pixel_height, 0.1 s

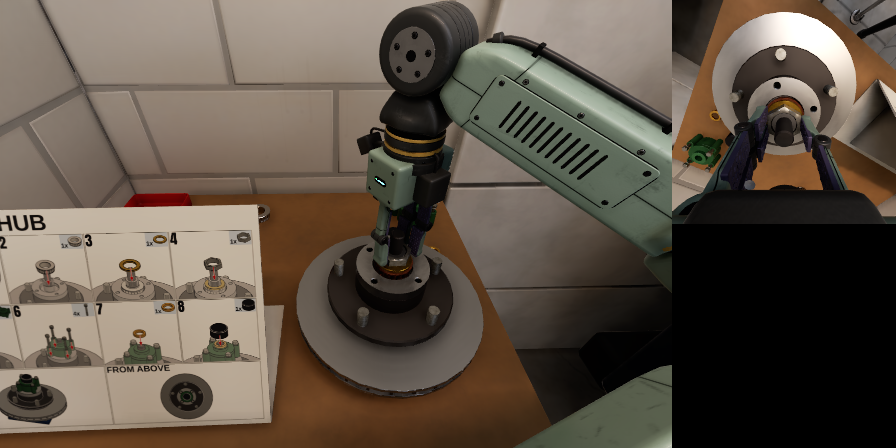R 84 306 316, 0 100 0, -83 0 -56, 40. Base. Camera 490, 0 65 76, 100 0 0

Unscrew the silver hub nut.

R395245183500503500514 B500500500
